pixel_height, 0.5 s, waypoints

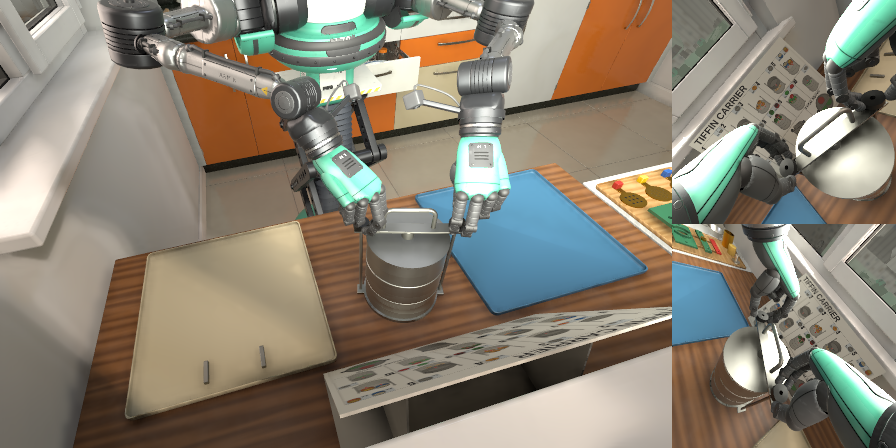R 23 420 429, 1 100 0, 75 0 -67, 21, tips 14 27 124, 24 63 125, 6 63 125, -9 40 60, -21 40 55. L 184 420 423, 2 100 0, 13 0 99, 20, tips 14 -30 124, 24 -65 125, 6 -65 126, -10 -41 60, -21 -40 54. Base. Camera 624, -3 70 71, 100 5 0

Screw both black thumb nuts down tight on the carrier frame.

R360219205500582501485t501508498i499497499m500497498r499501499l500500498 L458218207500586501485t500492498i499505499m499503499r500499498l500499499 B500500500
